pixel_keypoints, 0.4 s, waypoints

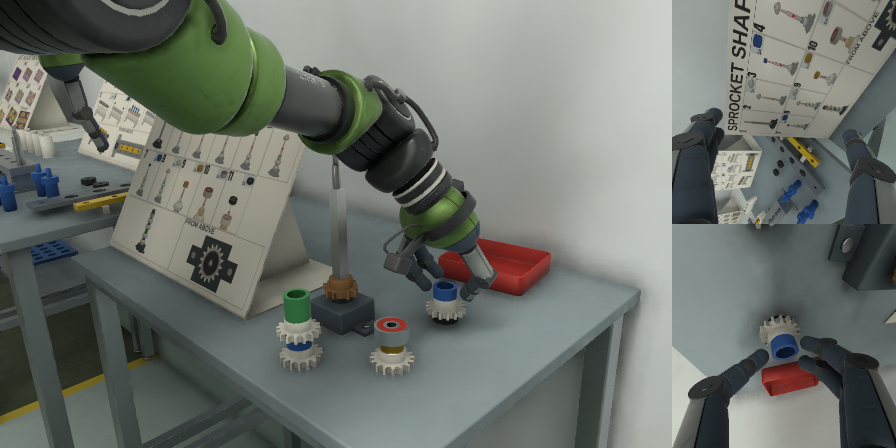R 137 71 705, 23 67 70, -77 -31 55, 33, tips 0 -25 145, 12 26 147, -12 23 146. L -318 -184 866, 37 48 79, -32 87 -37, 126, tips 0 75 145, 12 -74 147, -12 -74 147. Base. Camera 350, -4 -95 -32

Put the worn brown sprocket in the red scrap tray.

R600478496637596490586564504t500488500i500511499m500514501 B500500500
